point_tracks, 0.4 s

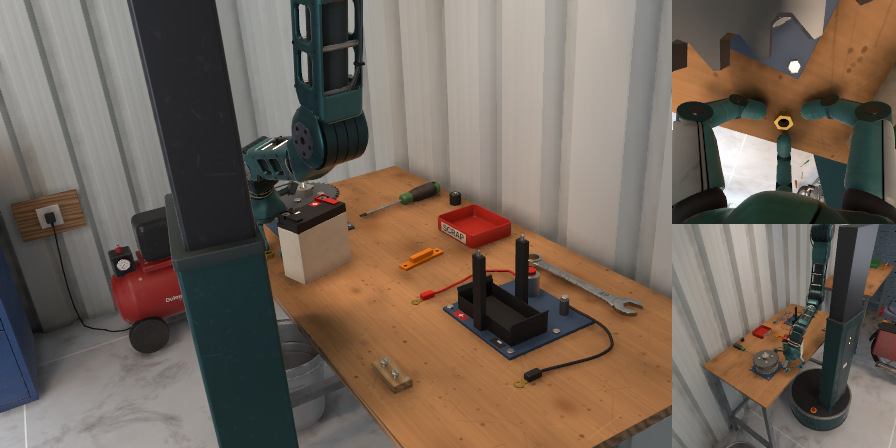R -135 68 1280, 11 90 41, 34 36 -87, 43, tips 0 -30 137, 26 15 137, -26 15 137. Base. Camera 573, -11 -90 -41
0: (259.4, 202.2, 1.230)
1: (264.8, 250.4, 1.307)
2: (272.6, 263.0, 1.252)
3: (0.000, -0.030, 0.137)
4: (0.026, 0.015, 0.137)
5: (-0.026, 0.015, 0.137)
base: (0.000, 0.000, 0.000)

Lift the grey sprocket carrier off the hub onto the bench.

0: (258.7, 198.1, 1.226)
1: (263.9, 246.4, 1.305)
2: (272.2, 259.6, 1.247)
3: (0.000, -0.033, 0.136)
4: (0.027, 0.016, 0.137)
5: (-0.027, 0.016, 0.137)
